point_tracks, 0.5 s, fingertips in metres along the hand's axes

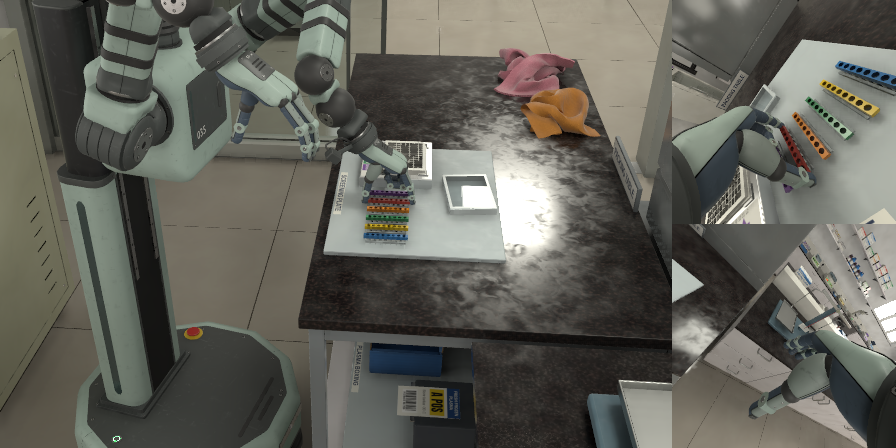R -76 -101 1001, 1 84 54, 95 16 -27, 81, tips 13 -10 103, 18 89 104, 3 90 105, -11 90 102. L 99 -47 1512, 2 85 53, -100 -3 9, 51, tips 13 4 104, 13 -82 105, 5 -36 61, -8 -34 54. Base. Camera 797, -1 -84 -54
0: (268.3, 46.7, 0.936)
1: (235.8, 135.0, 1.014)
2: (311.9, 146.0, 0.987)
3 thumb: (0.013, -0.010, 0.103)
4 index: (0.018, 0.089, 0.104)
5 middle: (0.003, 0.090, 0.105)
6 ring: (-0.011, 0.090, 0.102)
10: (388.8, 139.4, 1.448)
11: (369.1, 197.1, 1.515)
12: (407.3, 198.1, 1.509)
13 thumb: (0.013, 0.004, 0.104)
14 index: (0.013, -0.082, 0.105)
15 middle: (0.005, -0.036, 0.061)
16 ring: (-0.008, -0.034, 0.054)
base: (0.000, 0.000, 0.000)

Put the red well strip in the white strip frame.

0: (268.1, 46.7, 0.936)
1: (235.7, 135.1, 1.014)
2: (311.9, 146.0, 0.987)
10: (390.6, 117.2, 1.438)
11: (374.9, 176.4, 1.505)
12: (404.8, 177.1, 1.500)
13 thumb: (0.013, -0.002, 0.105)
14 index: (0.013, -0.078, 0.106)
15 middle: (0.005, -0.036, 0.059)
16 ring: (-0.008, -0.034, 0.051)
